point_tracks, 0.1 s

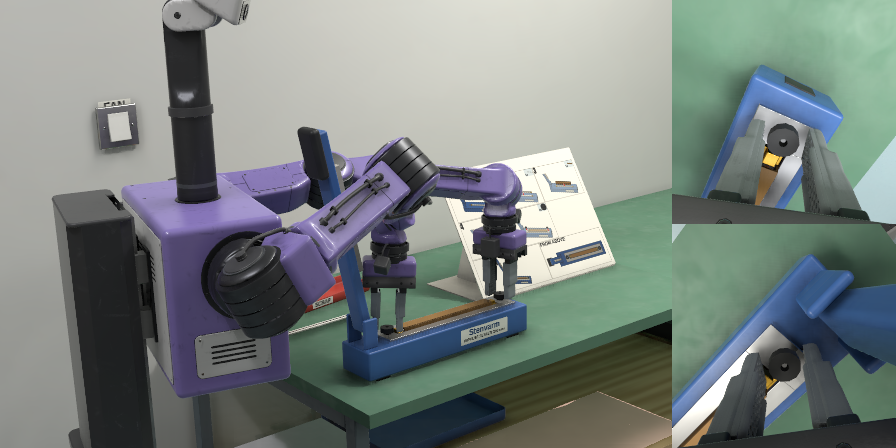R 94 181 1871, -2 98 21, -100 -2 1, 32. L 323 130 2025, 5 97 25, 77 12 -63, 32. Base. Camera 736, -5 -97 -25
0: (388.3, 258.6, 1.846)
1: (400.8, 322.9, 1.871)
2: (372.1, 322.3, 1.872)
10: (498.6, 230.2, 1.995)
11: (510.7, 291.2, 2.008)
12: (487.6, 286.9, 2.041)
base: (0.000, 0.000, 0.000)

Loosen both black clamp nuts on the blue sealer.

0: (388.0, 258.6, 1.846)
1: (394.9, 321.9, 1.876)
2: (377.7, 323.3, 1.867)
10: (498.5, 229.7, 1.996)
11: (507.4, 289.2, 2.019)
12: (490.8, 287.9, 2.031)
